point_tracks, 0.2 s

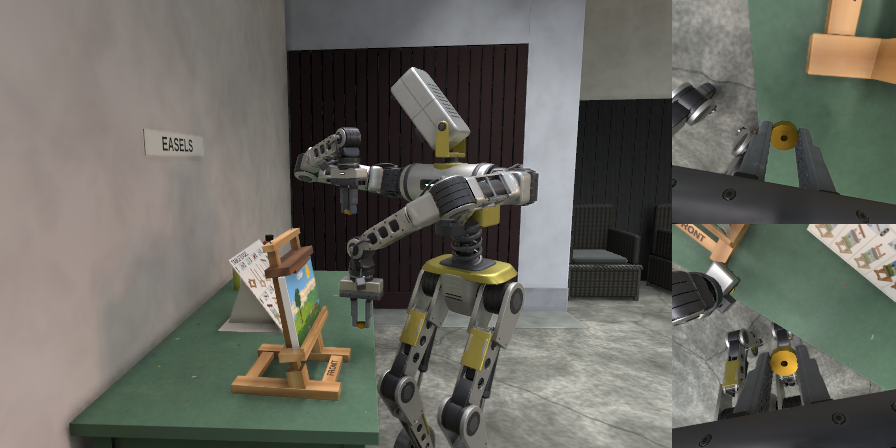R 39 -43 1320, 2 99 14, -67 -10 74, 25. L 70 268 1211, 1 99 15, -95 -4 30, 25. Base. Camera 1198, -1 -99 -14
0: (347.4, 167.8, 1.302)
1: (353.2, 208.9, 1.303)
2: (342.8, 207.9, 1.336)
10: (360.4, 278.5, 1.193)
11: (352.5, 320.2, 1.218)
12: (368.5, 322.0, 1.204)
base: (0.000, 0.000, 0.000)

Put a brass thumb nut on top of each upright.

0: (347.5, 167.7, 1.302)
1: (350.4, 208.6, 1.312)
2: (345.7, 208.1, 1.327)
10: (369.5, 263.6, 1.174)
11: (366.1, 307.1, 1.193)
12: (373.6, 307.0, 1.193)
